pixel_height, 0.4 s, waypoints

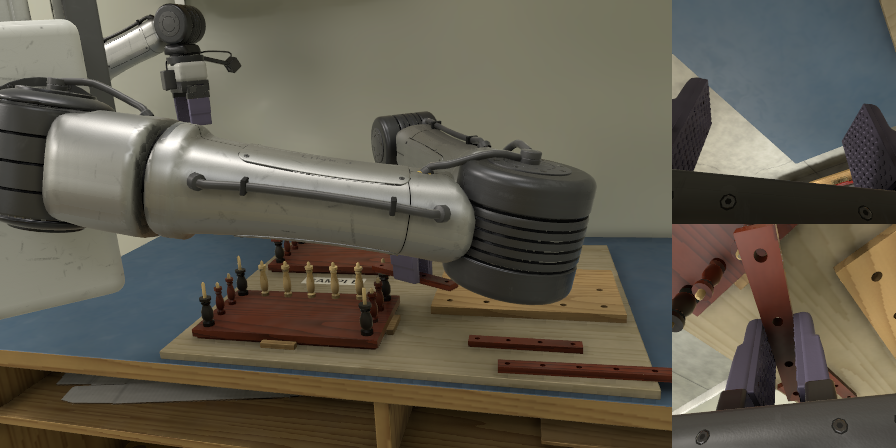R 81 282 769, 0 100 0, 73 0 68, 17. L -285 86 1184, 0 100 0, 46 0 -89, 94. Base. Camera 379, -2 26 96, 100 8 0

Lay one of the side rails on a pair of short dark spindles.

R332253118501553501483 B500500500
